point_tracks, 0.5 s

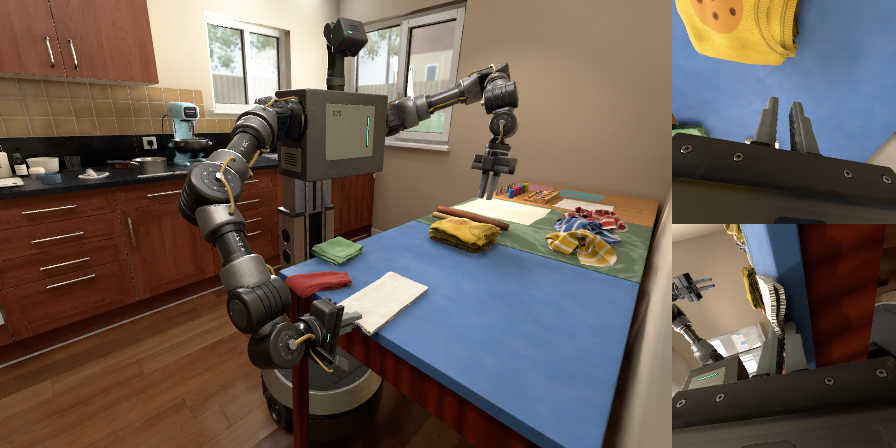R 41 207 681, 68 1 73, -18 97 16, 5. L 458 -87 963, -15 96 23, 62 27 -74, 15. Base. Camera 1266, 2 -94 -33
0: (313.4, 332.2, 0.592)
1: (354.9, 313.0, 0.679)
2: (352.7, 323.7, 0.683)
10: (494.8, 154.9, 0.936)
11: (490.1, 195.7, 0.950)
12: (479.1, 193.4, 0.975)
base: (0.000, 0.000, 0.000)

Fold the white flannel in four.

0: (322.3, 299.3, 0.584)
1: (359.1, 298.0, 0.675)
2: (355.8, 307.2, 0.675)
10: (494.8, 154.9, 0.936)
11: (490.0, 195.6, 0.950)
12: (479.0, 193.3, 0.976)
